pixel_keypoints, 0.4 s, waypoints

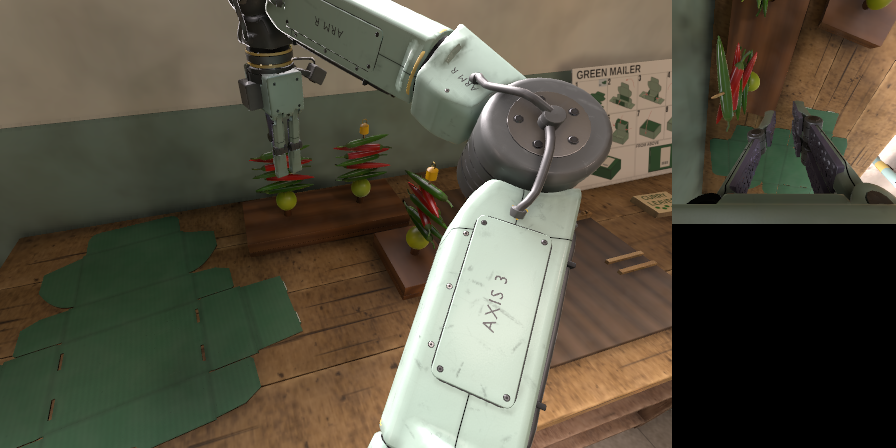R -89 -108 557, 1 76 65, 56 54 -63, 21. Base. Camera 1357, 0 -76 -65

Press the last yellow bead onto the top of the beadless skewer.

R518363399505462414526482408 B500500500
